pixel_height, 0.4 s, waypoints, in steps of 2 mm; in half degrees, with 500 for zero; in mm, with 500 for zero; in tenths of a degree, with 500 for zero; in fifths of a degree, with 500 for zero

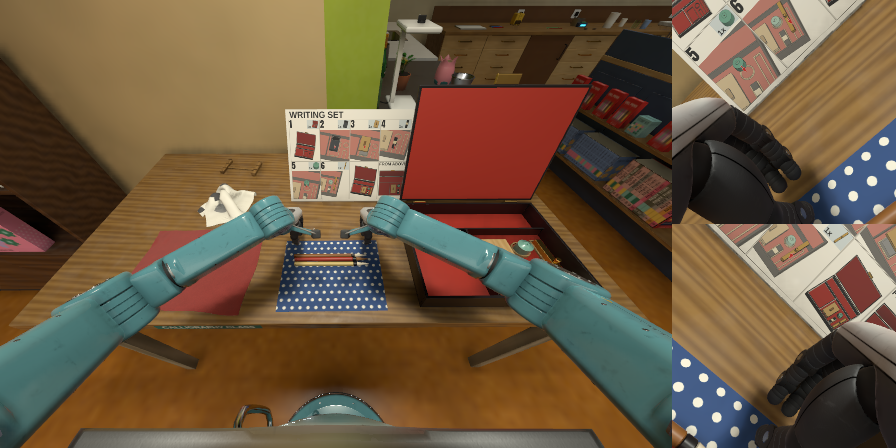R 87 521 408, 0 100 0, -1 0 100, 19, tips 14 30 124, 21 64 125, 4 64 125. L -113 519 407, 0 100 1, 1 1 -100, 19, tips 15 -29 124, 21 -64 125, 4 -64 125. Base. Head 0 49. Camera 1362, 0 75 66, 100 0 0

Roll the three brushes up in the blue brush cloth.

R365237419500500500501t500501500i500500500m500499500 L297236421500500500501t500500500i500500500m500501500 B500500500
